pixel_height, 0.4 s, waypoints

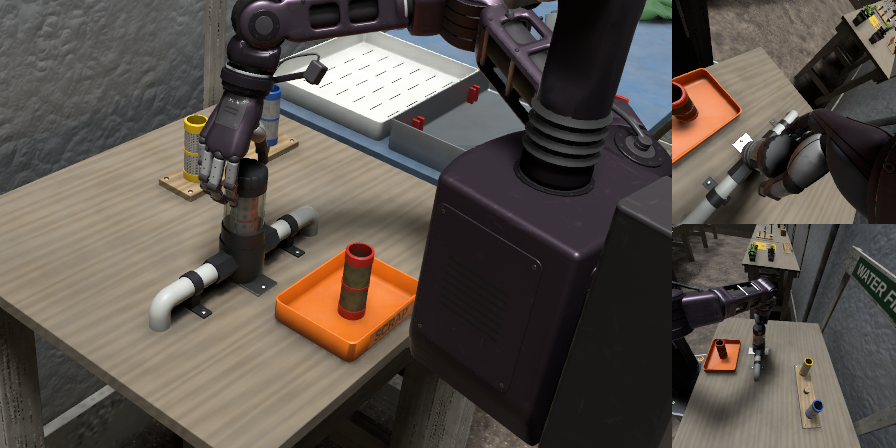R -50 609 1011, 17 94 29, -46 34 -82, 65, tips 13 1 104, 18 77 106, 3 78 105, -11 78 102, -23 79 90. Camera 765, 6 55 83, 99 -11 0

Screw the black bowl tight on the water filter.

R245177157500384500501t500500501m500500500r500500500l500500500
